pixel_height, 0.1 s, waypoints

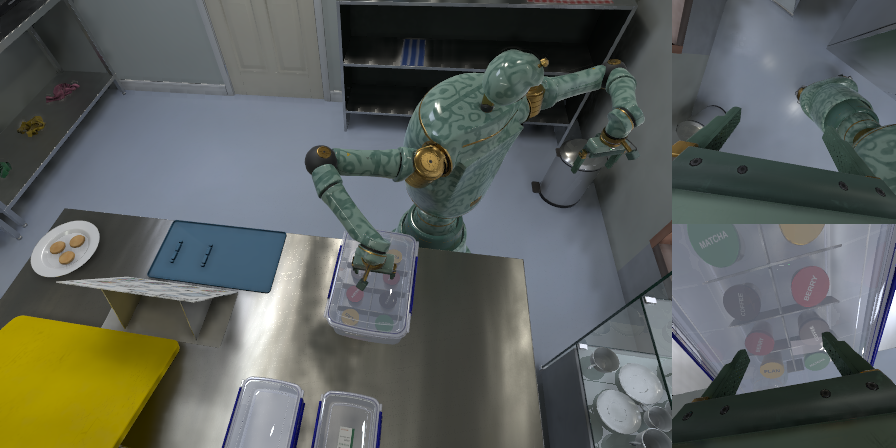R 47 1072 562, 4 98 17, -98 0 21, 98. L 803 1027 915, -1 100 0, -99 -1 -14, 110. Base. Camera 1204, -5 82 57, 100 7 0

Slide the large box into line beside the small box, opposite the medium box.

R389281125490499501501 L591166178500500500500 B500500500
